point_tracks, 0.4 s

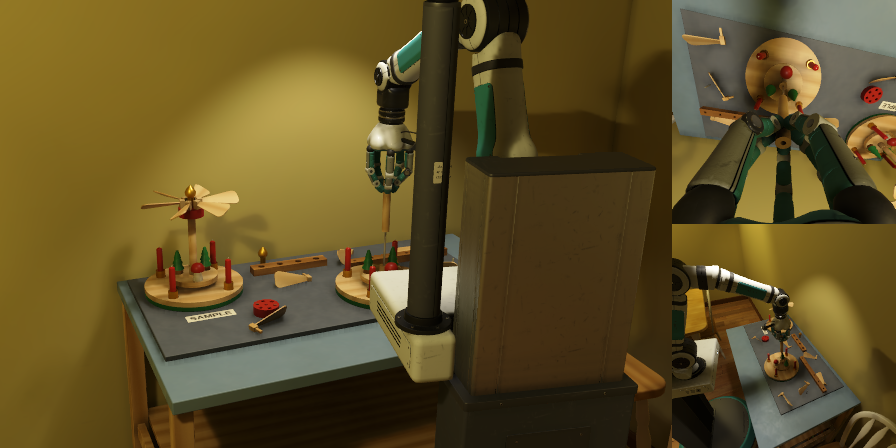R 119 -88 1783, -3 94 34, -94 -14 30, 12, tips 0 -13 147, 12 -4 147, 8 11 147, -10 13 147, -15 -5 146. Base. Camera 772, 2 -95 -33
0: (389.6, 133.7, 1.742)
1: (393.3, 185.6, 1.778)
2: (379.7, 183.8, 1.787)
3: (0.000, -0.013, 0.147)
4: (0.012, -0.004, 0.147)
5: (0.008, 0.011, 0.147)
6: (-0.010, 0.013, 0.147)
7: (-0.015, -0.005, 0.146)
base: (0.000, 0.000, 0.000)

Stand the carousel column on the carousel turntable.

0: (388.2, 164.6, 1.765)
1: (389.4, 214.8, 1.803)
2: (381.1, 213.6, 1.809)
3: (0.000, -0.003, 0.141)
4: (-0.002, 0.002, 0.138)
5: (0.001, -0.002, 0.138)
6: (0.000, 0.001, 0.139)
7: (-0.004, -0.001, 0.140)
